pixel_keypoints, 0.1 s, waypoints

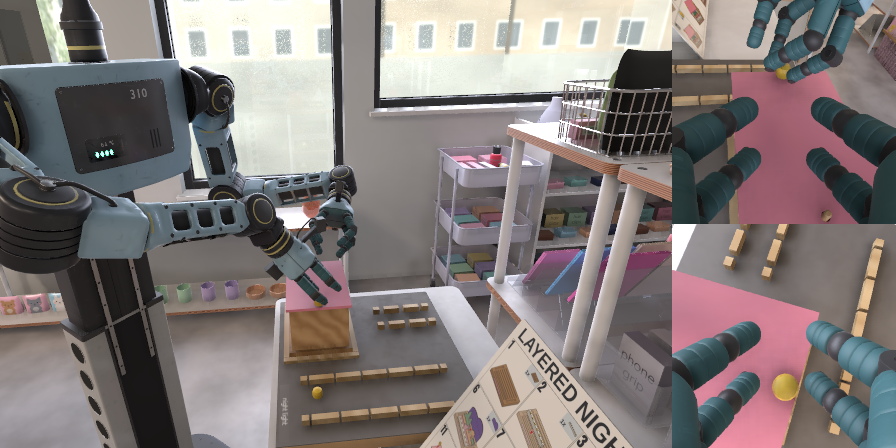R -22 125 853, 57 63 52, 39 35 -85, 26, tips 18 -21 131, 19 21 131, -19 22 131, -19 -24 131. L -14 48 966, -14 71 -69, -99 -15 6, 30, tips 19 24 131, 19 -23 131, -19 -23 131, -19 23 131. Base. Camera 637, -2 -92 -39

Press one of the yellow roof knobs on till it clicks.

R448530493482576497491595490t500500500i500500500m500500500r500502500 L501476500481528500505533500t500501499i500500500m500502499r500499499 B500500500
